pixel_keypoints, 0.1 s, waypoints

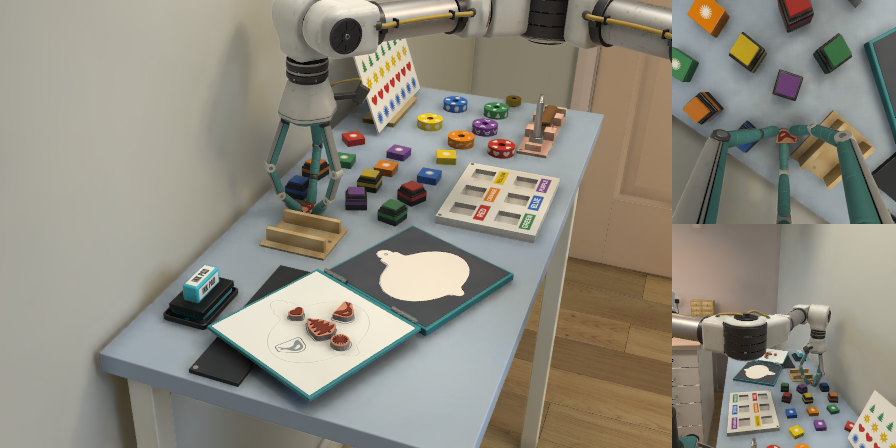R -42 -30 1324, -1 87 50, -22 49 -85, 19, tips 0 -15 199, 14 8 199, -14 8 199. Base. Camera 648, 0 -87 -50

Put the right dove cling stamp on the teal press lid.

R470358498474461494470472503t500504499i495497498m507497498
